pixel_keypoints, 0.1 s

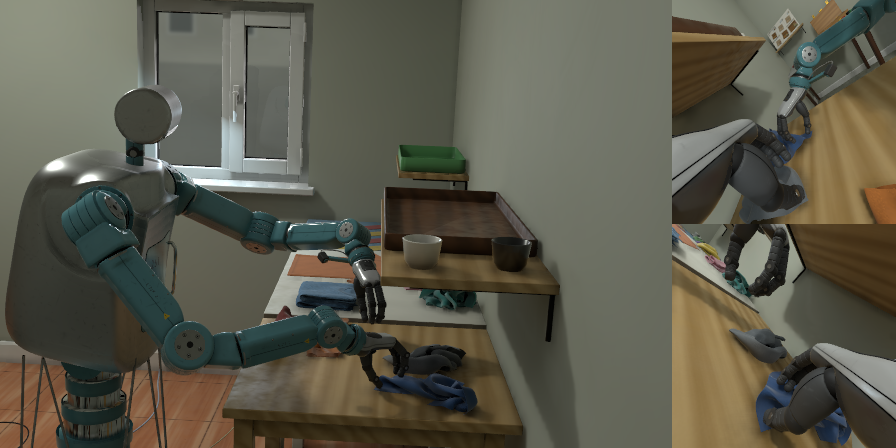R 112 329 1785, 28 88 39, 80 -44 40, 37, tips 15 21 125, 21 73 126, 4 73 126. L 78 218 1935, 5 100 -2, -37 4 93, 37, tips 15 -21 124, 21 -73 125, 4 -73 125. Base. Camera 710, 4 -98 -21

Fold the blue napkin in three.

R536657500t500500500i500500500 L529561500528636498536638502t500500500i500500500m500500500
